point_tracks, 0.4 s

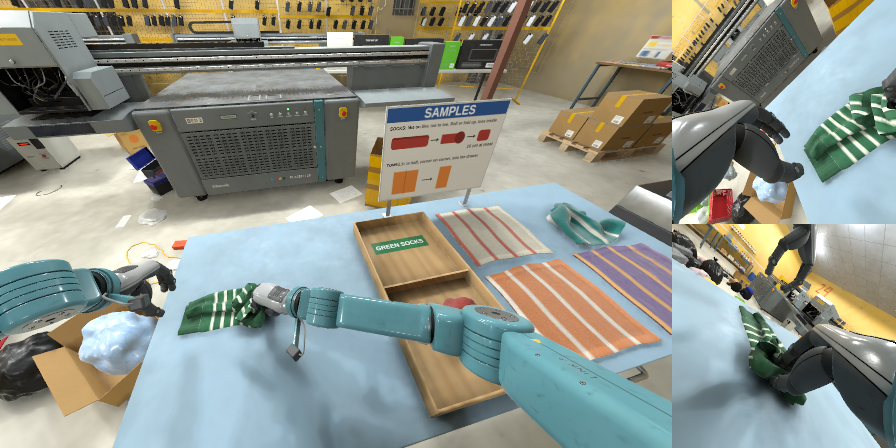R -183 216 572, -37 55 75, -81 -59 4, 6, tips 15 35 125, 21 56 126, 4 57 126. L -372 161 484, 0 74 67, 22 65 -72, 45, tips 15 -17 124, 21 -76 125, 4 -77 125. Base. Head 0 42. Camera 1384, 0 -74 -67
0: (270.4, 292.3, 0.482)
1: (267.3, 310.5, 0.572)
2: (259.1, 304.3, 0.573)
3: (0.015, 0.035, 0.125)
4: (0.021, 0.056, 0.126)
5: (0.004, 0.057, 0.126)
10: (128.3, 263.0, 0.404)
11: (157.5, 311.6, 0.461)
12: (167.7, 284.8, 0.508)
13: (0.015, -0.017, 0.124)
14: (0.021, -0.076, 0.125)
15: (0.004, -0.077, 0.125)
base: (0.000, 0.000, 0.000)
head: (-0.001, 0.735)

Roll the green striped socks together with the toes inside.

0: (270.5, 292.7, 0.485)
1: (266.4, 310.0, 0.574)
2: (260.2, 305.2, 0.575)
3: (0.016, 0.043, 0.123)
4: (0.021, 0.046, 0.125)
5: (0.004, 0.052, 0.125)
10: (128.6, 263.0, 0.404)
11: (157.6, 311.6, 0.461)
12: (167.8, 284.7, 0.508)
14: (0.021, -0.077, 0.126)
head: (0.001, 0.733)
